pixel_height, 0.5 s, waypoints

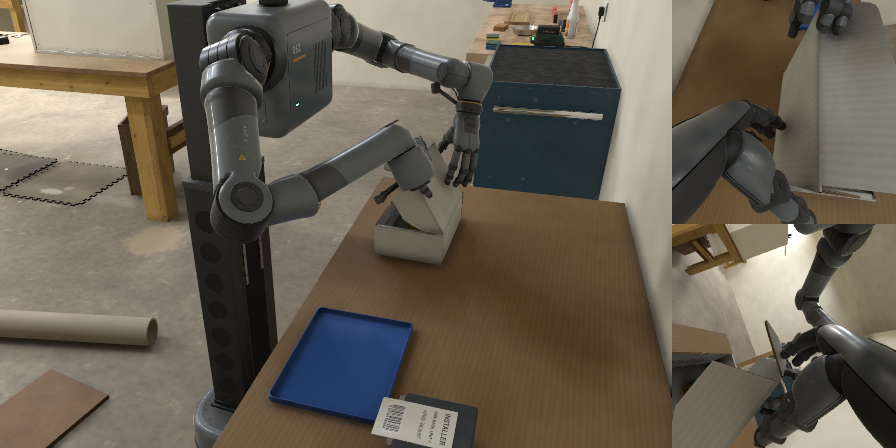R 180 532 1244, 44 70 56, -27 -50 83, 88, tips 17 -6 124, 28 97 125, 6 99 124, -17 99 121. L 271 577 1404, -30 91 29, -14 -34 93, 96, tips 17 13 122, 29 -106 123, 6 -107 125, -18 -107 121. Base. Camera 741, -1 47 88, 100 2 0

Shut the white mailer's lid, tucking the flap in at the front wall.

R414166227484479445501t500500500i500501500m500500500r500500500 L450181147532443507500t501500500i500500500m500500499r500501500 B500500500
